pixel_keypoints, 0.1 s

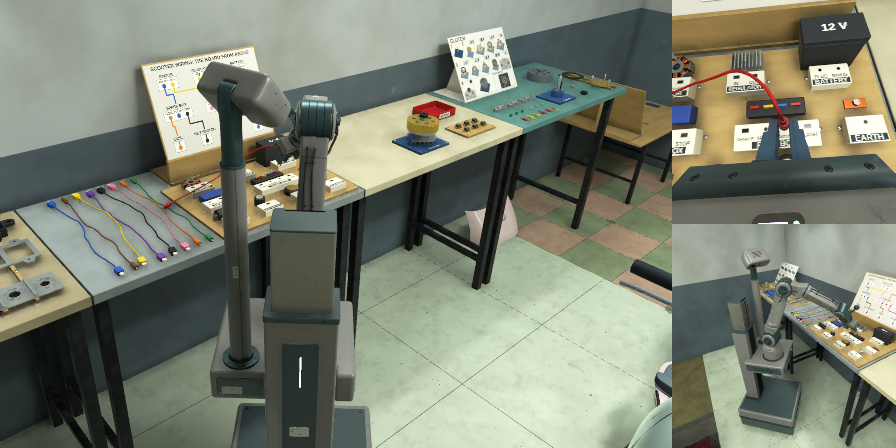R -173 -209 2027, -46 41 79, 74 -32 59, 12. Base. Camera 1808, 4 -86 -50

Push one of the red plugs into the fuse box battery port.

R460386512443415513448412509 B500500500
